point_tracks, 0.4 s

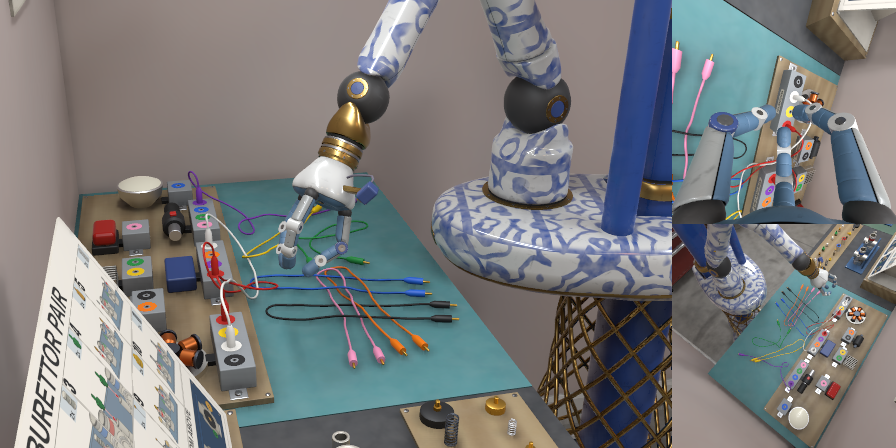R -55 52 1137, -37 92 -12, -91 -39 -15, 24, tips 0 -20 147, 17 10 146, -17 10 147. Base. Camera 1476, 1 -91 -41
0: (327.6, 181.1, 1.151)
1: (309.4, 266.4, 1.140)
2: (280.5, 254.3, 1.134)
3: (0.000, -0.020, 0.147)
4: (0.017, 0.010, 0.146)
5: (-0.017, 0.010, 0.147)
base: (0.000, 0.000, 0.000)

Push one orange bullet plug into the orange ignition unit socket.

0: (340.4, 179.7, 1.199)
1: (350.6, 260.0, 1.162)
2: (322.6, 261.1, 1.181)
3: (0.000, -0.020, 0.146)
4: (0.018, 0.010, 0.146)
